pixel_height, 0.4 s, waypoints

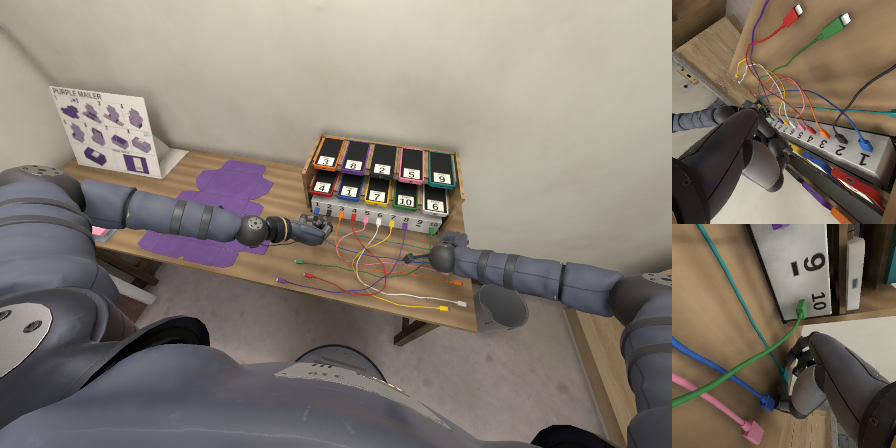R 393 668 347, 58 81 -6, 19 -7 98, 13, tips 15 27 106, 17 67 108, 6 43 74, -10 40 66, -22 39 60. L -34 534 392, 49 21 84, -67 -53 52, 0, tips 22 -44 80, 18 -48 125, 6 -44 75, -10 -40 66, -22 -39 60. Base. Head 14 55. Camera 668, 0 82 57, 100 0 0

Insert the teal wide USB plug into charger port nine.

R453253000500500500493t503504501i501495500m500500500l500500500 L323218133500500500500t500500500i500500500m500500500r500500500l500500500 B500500500 E501500
